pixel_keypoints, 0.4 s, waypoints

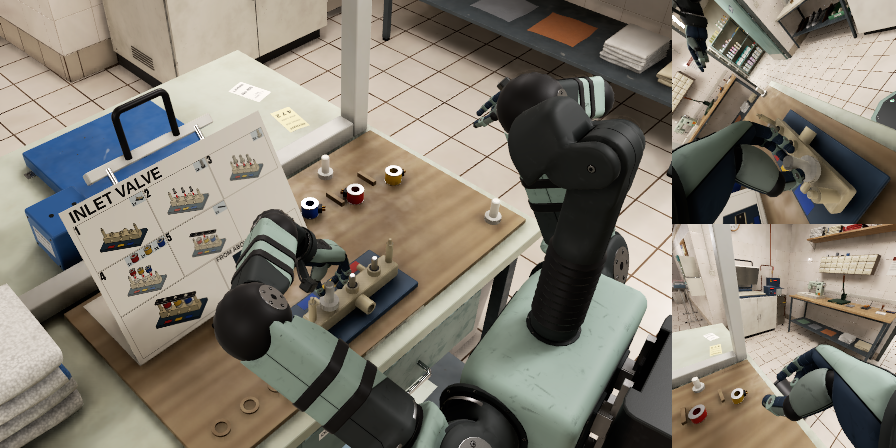R 275 -203 1376, -67 38 64, 29 -66 69, 14, tips 13 21 105, 13 58 106, 5 36 62, -8 34 55. L -12 109 1271, 0 74 67, -78 42 -47, 22, tips 13 -23 104, 20 -57 105, 5 -57 105, -8 -35 48. Camera 1060, 0 -73 -68

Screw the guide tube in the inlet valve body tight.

R696293500641348498644331501t500500500i500500500m500500500r500500500 L493515500492605494493576506t499502500i500500500m501500500r500501506
